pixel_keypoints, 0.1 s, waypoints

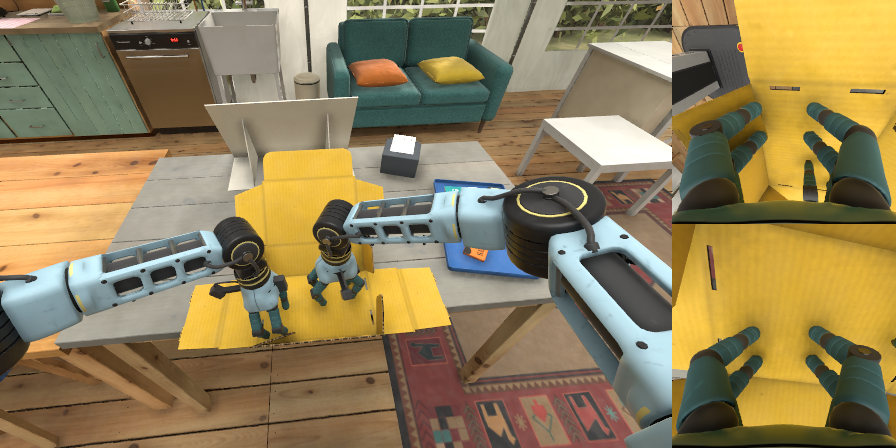R -1 154 678, 0 69 72, -97 18 -18, 50, tips 19 -32 131, 19 34 131, -19 33 131, -19 -33 131. L -126 198 616, 14 76 63, -7 -63 77, 46, tips 19 31 131, 19 -31 131, -19 -28 131, -19 31 131. Base. Head -6 46. Camera 1391, 0 -70 -72

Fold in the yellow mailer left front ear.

R499556512514596511483608510t500499500i500501501m500507501r500501500 L422586501441620504439665496t500500500i500500500m500498500r500501500 B500500500 E504500
